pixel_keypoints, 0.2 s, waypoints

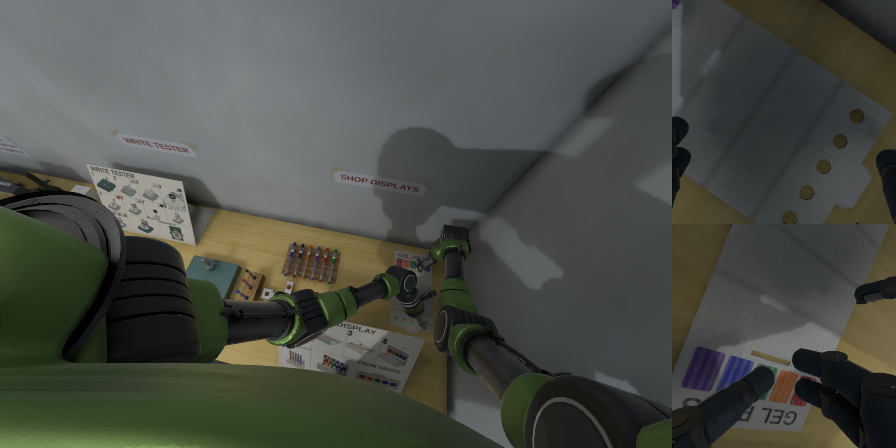R 342 168 1003, -42 59 69, -83 6 -56, 13, tips 0 -15 146, 12 14 147, -12 14 147. L 289 305 938, 31 35 88, 32 84 -44, 126, tips 0 75 145, 12 -74 147, -12 -74 147. Base. Camera 1020, 0 -50 -87

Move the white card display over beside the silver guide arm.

R606538500588561503581563497t500499499i500500501m500500501 L574619518 B500500500
